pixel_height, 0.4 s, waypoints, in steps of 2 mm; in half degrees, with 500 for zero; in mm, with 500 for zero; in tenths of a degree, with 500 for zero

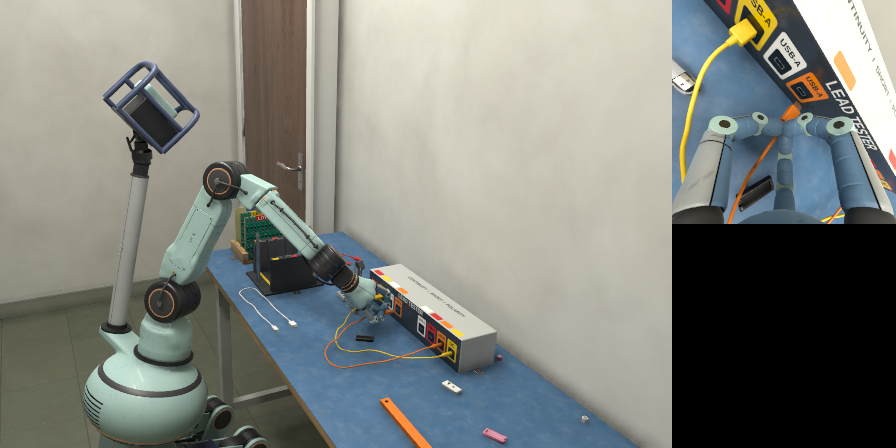R 148 824 1566, 62 72 32, 64 -23 -73, 0, tips 0 -9 133, 5 3 132, -7 6 133. Base. Camera 1669, 1 34 94, 100 -2 0

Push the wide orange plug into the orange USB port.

R382313420500500500501t500512491i486492488m516489486 B500500500
